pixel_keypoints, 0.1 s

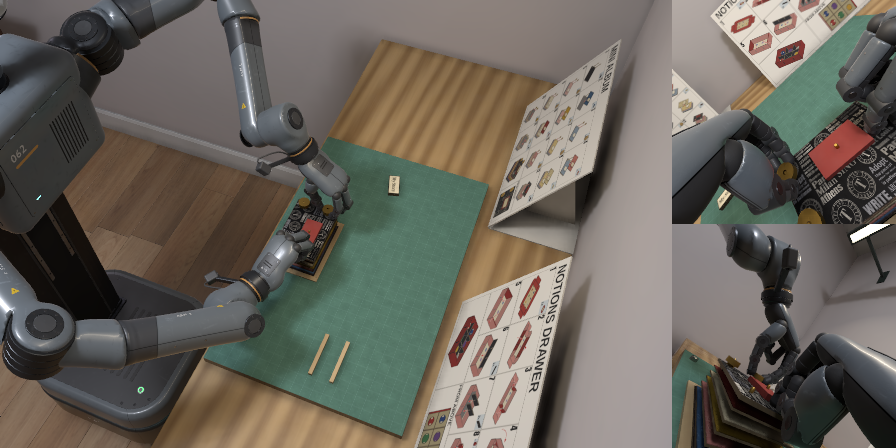R -71 41 1348, 54 -14 83, 40 -83 -39, 0, tips 23 44 81, 23 37 118, 6 44 75, -13 41 66. L -19 -34 1398, 0 57 82, -89 -37 26, 17, tips 17 -31 123, 25 -64 125, 6 -64 124, -13 -42 57. Base. Camera 1205, 0 -59 -81

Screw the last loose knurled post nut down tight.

R430540504464533504469518503t500501500i501510505m500500500r500500500 L490420502488469501495478501t501487497i499507498m500506498r500500500 B500500500
